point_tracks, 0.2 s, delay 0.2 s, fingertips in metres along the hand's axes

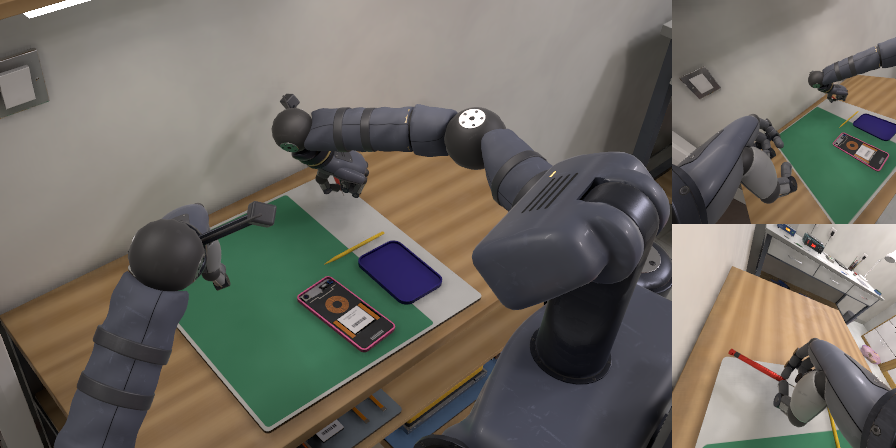R 12 -60 1523, -7 65 76, 96 -17 23, 0, tips 18 36 106, 19 53 108, 7 45 63, -10 43 56, -21 41 52. L -150 48 1010, 21 52 83, 35 75 -56, 13, tips 17 -28 106, 17 -67 107, 6 -44 74, -10 -40 66, -21 -39 60. Base. Camera 1796, 2 -75 -66
0: (346.0, 145.9, 1.432)
1: (336.2, 192.3, 1.520)
2: (346.2, 190.6, 1.525)
3 thumb: (0.018, 0.036, 0.106)
4 index: (0.019, 0.053, 0.108)
5 middle: (0.007, 0.045, 0.063)
6 ring: (-0.010, 0.043, 0.056)
7 little: (-0.021, 0.041, 0.052)
10: (181.4, 210.6, 0.910)
11: (219.7, 271.5, 1.001)
12: (212.7, 251.5, 1.019)
13 thumb: (0.017, -0.028, 0.106)
14 index: (0.017, -0.067, 0.107)
15 middle: (0.006, -0.044, 0.074)
16 ring: (-0.010, -0.040, 0.066)
17 little: (-0.021, -0.039, 0.060)
base: (0.000, 0.000, 0.000)

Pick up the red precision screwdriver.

0: (346.5, 145.8, 1.424)
1: (334.9, 192.1, 1.512)
2: (345.2, 190.4, 1.517)
3 thumb: (0.019, 0.042, 0.103)
4 index: (0.020, 0.048, 0.105)
5 middle: (0.007, 0.045, 0.062)
7 little: (-0.020, 0.038, 0.054)
10: (181.5, 210.6, 0.910)
11: (219.8, 271.5, 1.001)
12: (212.8, 251.4, 1.019)
13 thumb: (0.017, -0.027, 0.107)
14 index: (0.017, -0.067, 0.108)
